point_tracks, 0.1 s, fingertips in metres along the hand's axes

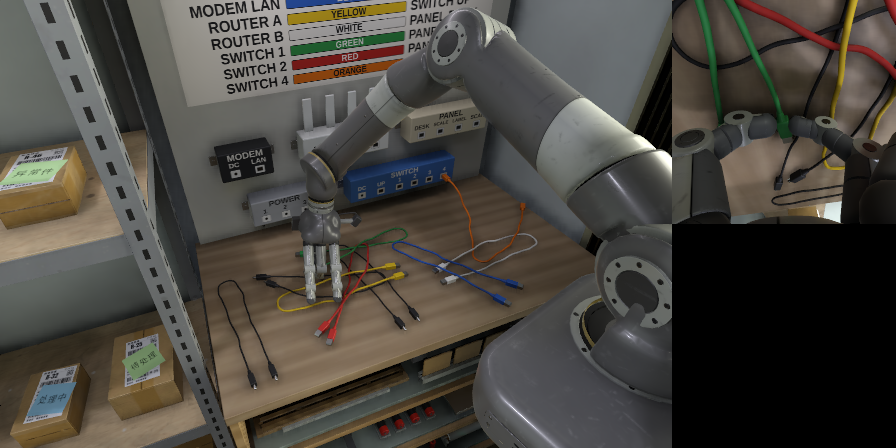R -50 115 1042, -8 86 50, 18 50 -84, 11, tips 0 -20 158, 30 124 158, 0 15 160, -30 124 157. Base. Camera 711, -4 -81 -59
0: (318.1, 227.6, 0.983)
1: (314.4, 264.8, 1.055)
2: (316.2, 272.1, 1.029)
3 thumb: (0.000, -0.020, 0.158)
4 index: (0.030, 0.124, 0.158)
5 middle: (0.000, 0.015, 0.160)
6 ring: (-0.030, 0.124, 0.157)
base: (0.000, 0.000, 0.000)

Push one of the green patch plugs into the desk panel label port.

0: (317.9, 225.2, 0.978)
1: (314.6, 264.0, 1.046)
2: (315.7, 268.8, 1.029)
3 thumb: (0.000, -0.002, 0.145)
4 index: (0.030, 0.116, 0.164)
5 middle: (0.000, -0.013, 0.139)
6 ring: (-0.030, 0.117, 0.164)
